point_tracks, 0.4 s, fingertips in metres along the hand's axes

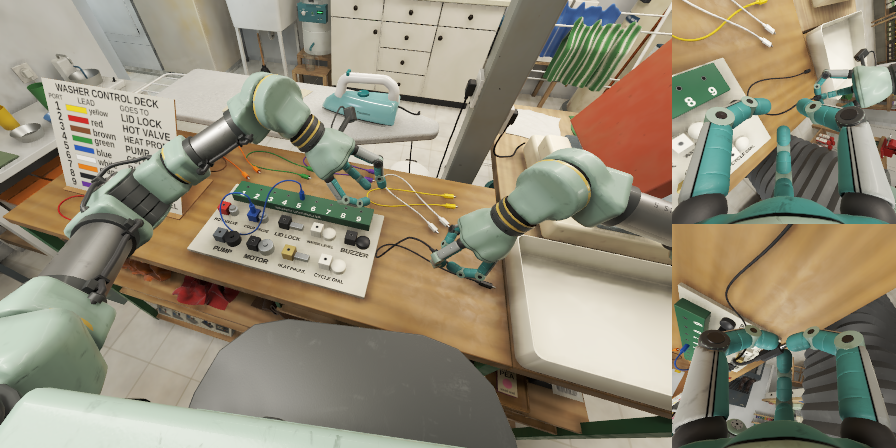R 213 78 540, -35 55 75, -16 76 -63, 11, tips 0 -15 132, 10 6 131, -11 7 132. L 67 -70 543, 70 51 50, 70 -38 -61, 34, tips 0 25 146, 22 -13 146, -21 -13 146. Base. Camera 1408, 0 -63 -78
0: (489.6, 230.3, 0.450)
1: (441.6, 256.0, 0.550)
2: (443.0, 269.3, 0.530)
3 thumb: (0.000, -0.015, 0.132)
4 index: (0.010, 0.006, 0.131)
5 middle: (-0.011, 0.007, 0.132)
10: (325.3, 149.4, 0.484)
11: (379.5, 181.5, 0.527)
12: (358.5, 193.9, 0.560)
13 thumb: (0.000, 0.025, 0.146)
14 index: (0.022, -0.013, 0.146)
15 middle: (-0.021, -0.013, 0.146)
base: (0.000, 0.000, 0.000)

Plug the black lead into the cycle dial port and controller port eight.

0: (477.5, 195.5, 0.510)
1: (420.6, 217.4, 0.589)
2: (423.6, 225.8, 0.582)
3 thumb: (0.000, -0.011, 0.129)
4 index: (0.007, 0.004, 0.129)
5 middle: (-0.007, 0.003, 0.128)
10: (344.3, 150.6, 0.481)
11: (397.3, 182.8, 0.524)
12: (375.1, 195.2, 0.557)
